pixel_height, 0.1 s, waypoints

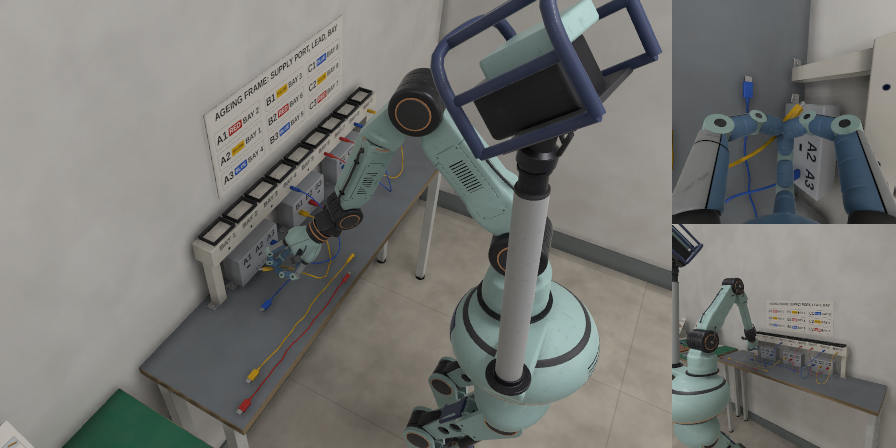R -155 1067 961, -70 71 -9, -50 -40 76, 0, tips 0 -9 133, 5 3 130, -7 6 133. Base. Camera 1178, 0 69 72, 100 0 0

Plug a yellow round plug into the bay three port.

R277257123502516502501t500514489i486492487m519488482 B500500500
